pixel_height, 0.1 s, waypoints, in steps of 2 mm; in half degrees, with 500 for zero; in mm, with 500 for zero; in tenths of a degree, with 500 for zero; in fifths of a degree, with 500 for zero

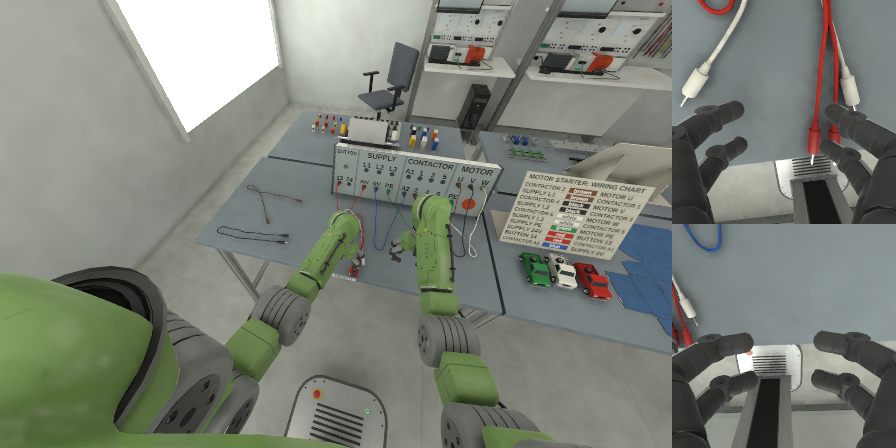R 251 682 405, 0 100 0, 96 0 -26, 46, tips 18 -31 131, 18 31 131, -18 31 131, -18 -31 131. L 37 771 458, 6 99 12, 91 0 -41, 68, tips 18 42 144, 18 -42 144, -18 -42 144, -18 42 144. Base. Head 14 50. Camera 1654, 0 77 64, 100 0 0

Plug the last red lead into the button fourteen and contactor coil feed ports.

R407258486500500499499t500500500i500500500m500500500r500500500 L344260435501500500499t500500500i500500500m500500500r500500500 B499499500
